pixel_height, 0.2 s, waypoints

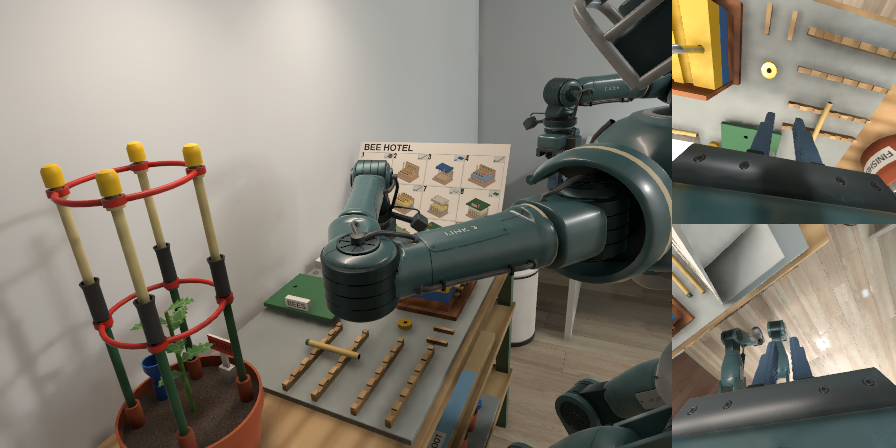R 486 372 1057, -1 100 -1, 77 1 64, 18. L 24 435 771, -6 100 4, -51 0 -86, 26. Base. Camera 566, -4 37 93, 99 11 0

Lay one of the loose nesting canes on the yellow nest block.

R554181194 L352299118501501502500
